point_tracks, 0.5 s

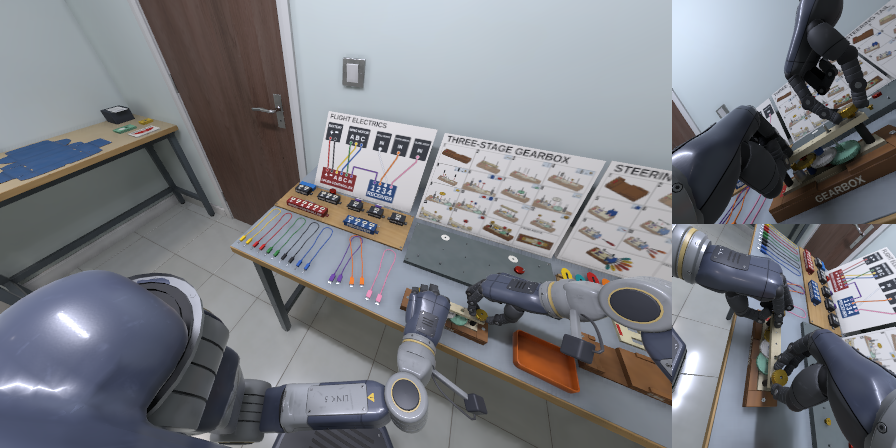R 326 199 498, 1 71 70, -66 -52 54, 17, tips 15 30 124, 24 61 126, 6 62 125, -10 42 56, -22 42 51. L 232 178 535, 35 -3 94, -28 95 14, 0, tips 21 -44 80, 17 -47 124, 6 -43 74, -10 -40 66, -22 -38 60. Base. Camera 574, 0 -71 -70
0: (510.8, 284.6, 0.414)
1: (490.1, 319.0, 0.488)
2: (473.2, 306.6, 0.508)
3: (0.015, 0.030, 0.124)
4: (0.024, 0.061, 0.126)
5: (0.006, 0.062, 0.125)
6: (-0.010, 0.042, 0.056)
7: (-0.022, 0.042, 0.051)
10: (435.7, 319.4, 0.422)
11: (430.9, 301.3, 0.536)
12: (433.7, 293.7, 0.533)
13: (0.021, -0.044, 0.080)
14: (0.017, -0.047, 0.124)
15: (0.006, -0.043, 0.074)
16: (-0.010, -0.040, 0.066)
17: (-0.022, -0.038, 0.060)
base: (0.000, 0.000, 0.000)

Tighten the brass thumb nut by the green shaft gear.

0: (511.5, 284.4, 0.415)
1: (483.0, 317.5, 0.491)
2: (480.4, 307.8, 0.507)
3: (0.016, 0.041, 0.121)
4: (0.022, 0.054, 0.124)
5: (0.006, 0.058, 0.123)
6: (-0.011, 0.042, 0.057)
10: (434.6, 319.7, 0.428)
11: (429.5, 302.2, 0.542)
12: (432.3, 294.7, 0.540)
13: (0.021, -0.044, 0.081)
14: (0.019, -0.036, 0.119)
15: (0.006, -0.043, 0.075)
16: (-0.010, -0.041, 0.066)
17: (-0.022, -0.039, 0.061)
base: (0.000, 0.000, -0.001)
